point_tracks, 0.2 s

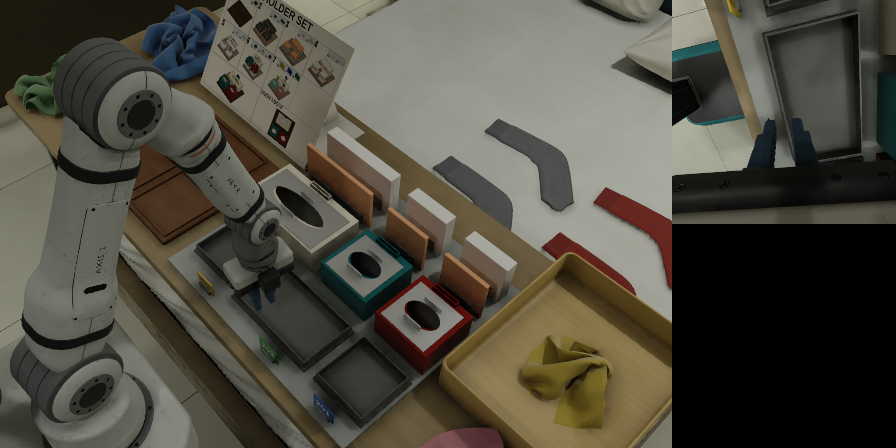R -130 134 1245, -1 65 76, 83 -43 37, 17. Camera 1145, 0 -65 -76
0: (257.0, 256.8, 1.153)
1: (253.3, 302.7, 1.238)
2: (271.0, 293.1, 1.251)

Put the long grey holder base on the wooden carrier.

0: (259.5, 266.9, 1.165)
1: (256.3, 312.4, 1.248)
2: (272.7, 301.4, 1.264)
